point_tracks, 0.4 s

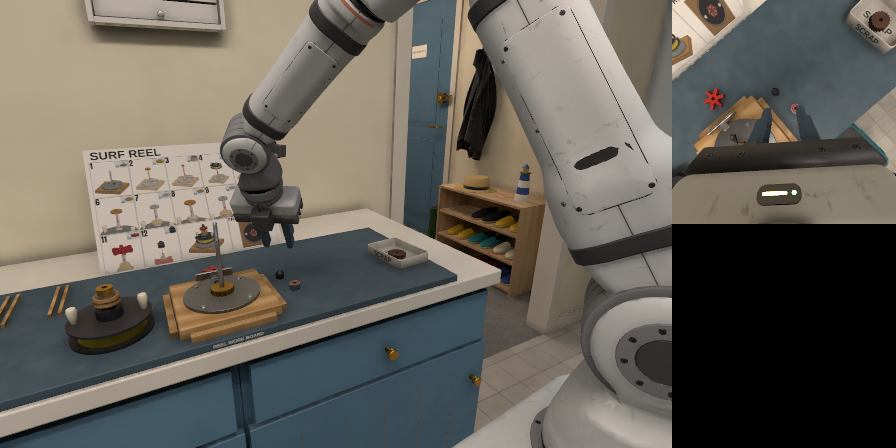R -109 30 733, 8 66 74, 99 4 -15, 35. Camera 381, -1 -95 -31
0: (263.3, 193.3, 0.643)
1: (263.3, 238.4, 0.736)
2: (291.4, 239.7, 0.729)

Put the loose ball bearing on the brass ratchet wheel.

0: (281.1, 228.3, 0.676)
1: (279.0, 267.2, 0.769)
2: (306.1, 268.8, 0.761)
